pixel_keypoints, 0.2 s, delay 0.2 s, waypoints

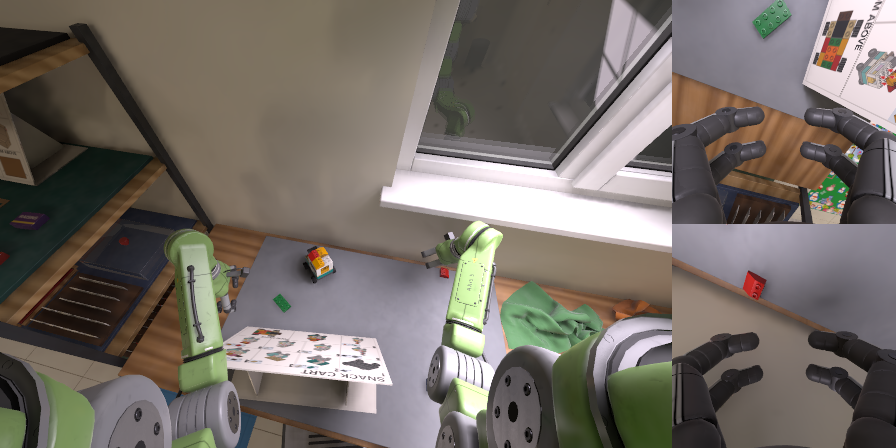R 343 110 844, 0 28 96, -96 26 -7, 42, tips 18 -29 131, 18 29 130, -18 29 131, -18 -29 131. L -306 206 726, 0 61 79, 14 78 -61, 34, tips 19 25 130, 18 -25 131, -18 -25 130, -18 24 130. Base. Camera 879, 0 -61 -79

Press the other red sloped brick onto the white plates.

R615548591618558565596553589t500500500i500501500m500499500r500500500 L377578501392620500394593500t500500500i500499500m500500500r500499500 B500500500
